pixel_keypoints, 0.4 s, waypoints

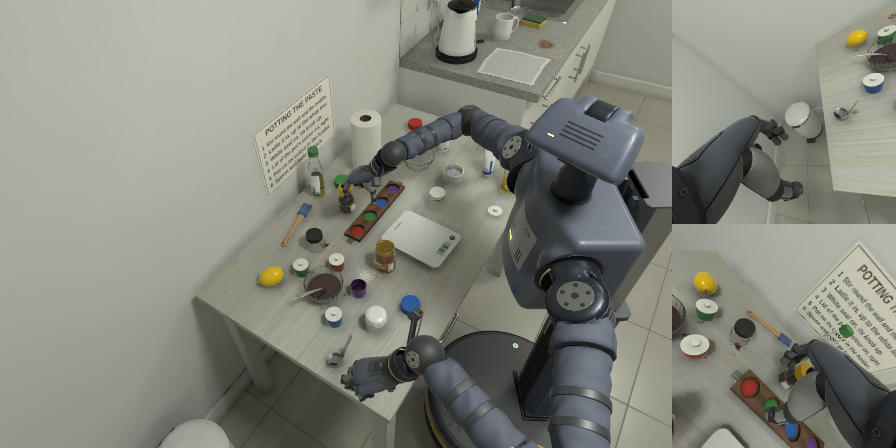R 79 -81 1495, 9 68 73, -92 -23 32, 69, tips 15 4 125, 23 88 125, 6 88 125, -10 40 66, -21 39 59. L 79 357 1036, 8 67 74, 99 5 -15, 66, tips 15 -6 125, 24 -88 126, 7 -87 125, -10 -40 66, -21 -40 59. Base. Camera 1957, -7 -68 -73

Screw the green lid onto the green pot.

R517372580531420573506409579t500499499i500500500m500501500r500500500l500500500 L533702500555742500513735501t500501500i500500500m500500500r500500500l499500499 B500500500
